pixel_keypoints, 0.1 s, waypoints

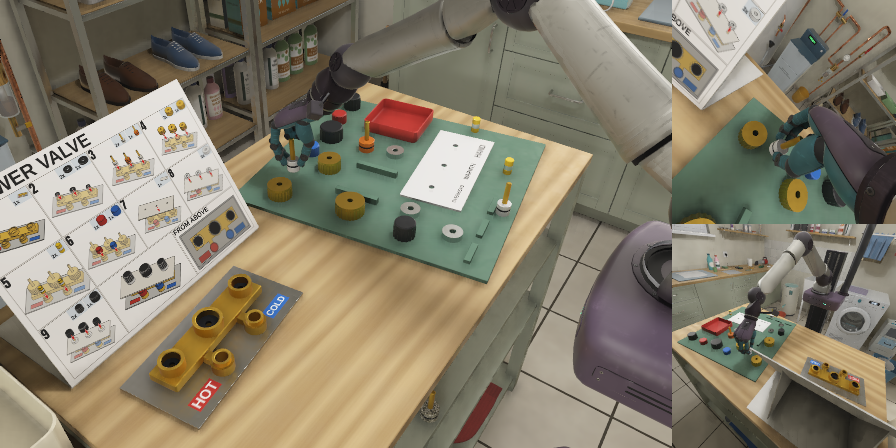R -84 -128 1160, 0 77 64, -93 -23 28, 17, tips 15 31 124, 24 63 125, 5 64 125, -10 40 61, -21 39 55. Base. Camera 1577, 0 -77 -64

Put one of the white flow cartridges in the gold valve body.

R435350431445437437434433433t502522492i498489497m500488495r500501497l500500498 B500500500
